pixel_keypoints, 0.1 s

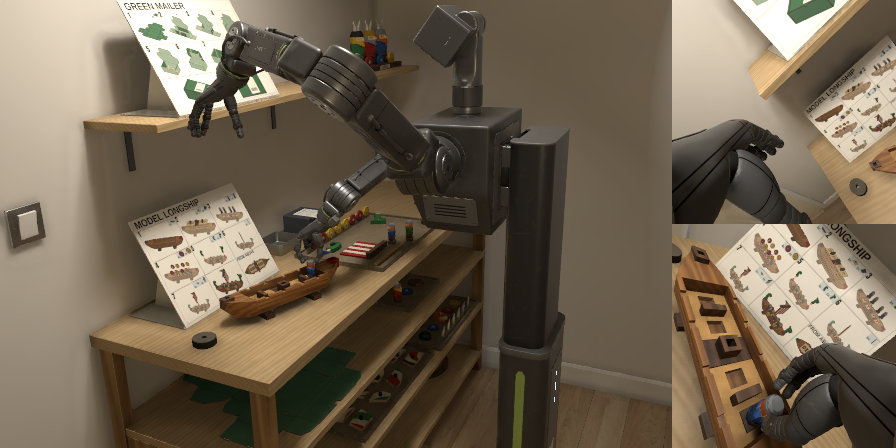R -71 95 1791, 3 96 28, -96 -4 26, 27, tips 13 19 105, 20 59 106, 5 58 105, -9 36 48, -19 35 44. L -237 -188 1344, 4 95 30, 88 11 -46, 81, tips 13 10 103, 18 -89 104, 3 -90 105, -11 -90 102, -24 -88 86. Base. Camera 1574, -4 -95 -30

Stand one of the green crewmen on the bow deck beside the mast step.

R472473509484536508465534510t500497500i500505500m500505500r500500503l501499503 L379273500 B500500500
